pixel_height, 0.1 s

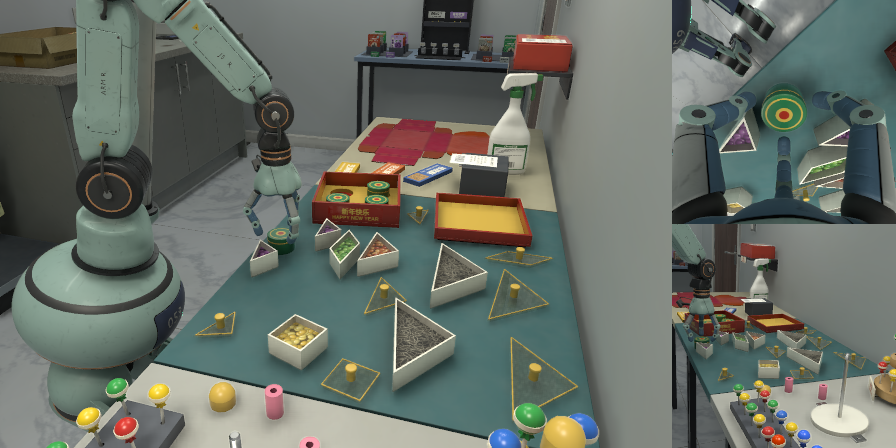R -117 490 974, 0 100 1, 100 0 7, 71, tips 0 -44 146, 38 22 146, -38 22 147. Base. Camera 537, 0 44 90, 100 0 0

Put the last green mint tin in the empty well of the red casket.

R280233035500500500501t500500500i500500500m499500500
